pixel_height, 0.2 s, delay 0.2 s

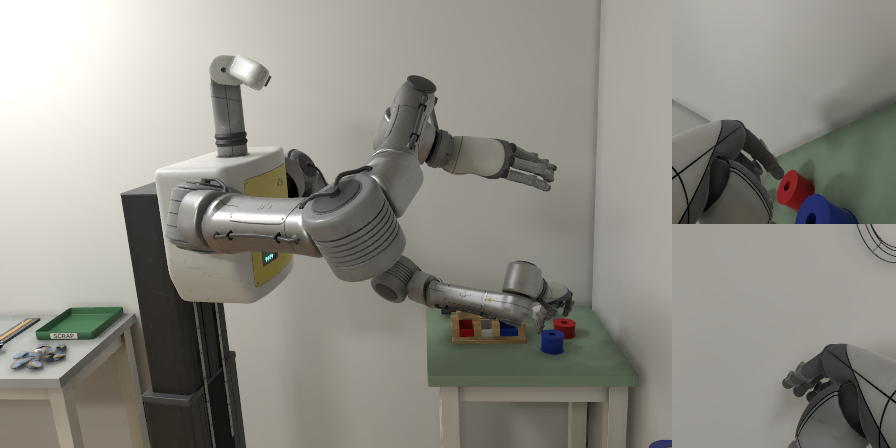R 310 188 1062, 65 47 60, 68 -1 -73, 104, tips 9 -10 133, 25 112 135, 7 113 135, -11 113 131. L 506 645 1410, 8 91 40, -84 27 -46, 49, tips 11 -6 134, 16 -95 135, 7 -47 80, -11 -44 71. Base. Camera 732, -2 24 97, 100 8 0

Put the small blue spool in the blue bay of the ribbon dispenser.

R515169544500500500500 L553321085522524513501t500500500i500500500m500500500r500500500 B500500500
